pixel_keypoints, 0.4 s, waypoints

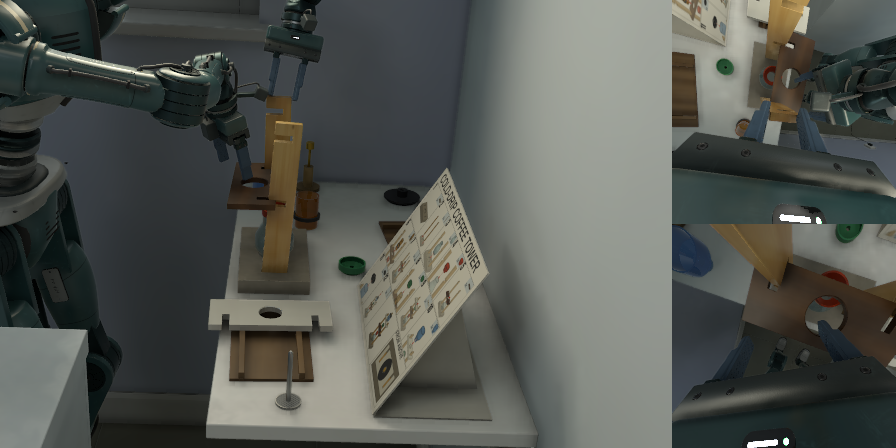R -204 -121 1860, 15 81 56, 55 40 -73, 90. L -104 -260 1831, -21 98 5, -97 -20 -10, 38. Base. Camera 890, 6 -90 -42

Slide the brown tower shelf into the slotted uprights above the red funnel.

R380329504388396503398427495 L459227505434312506459320505 B500500500
